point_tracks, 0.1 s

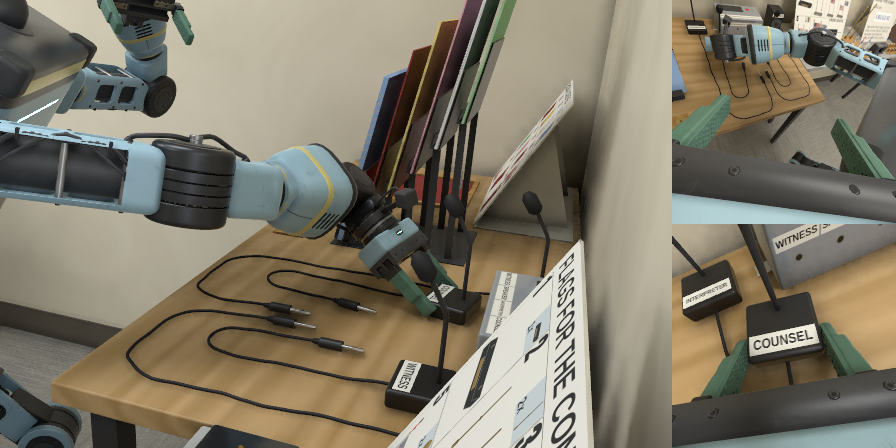R 149 106 992, 65 74 -17, -51 26 -82, 75. L -297 -315 1102, 43 73 -52, -78 2 -62, 110. Camera 434, 6 -94 -33
0: (382.5, 234.6, 1.012)
1: (448.7, 284.6, 1.031)
2: (423.5, 307.4, 0.953)
10: (132.5, -11.0, 1.165)
11: (113.5, 23.3, 1.062)
12: (189.5, 35.8, 1.142)

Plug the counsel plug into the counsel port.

0: (383.0, 232.3, 1.019)
1: (447.4, 283.0, 1.034)
2: (425.5, 303.1, 0.965)
10: (132.4, -11.0, 1.165)
11: (113.4, 23.3, 1.062)
12: (189.4, 35.7, 1.142)
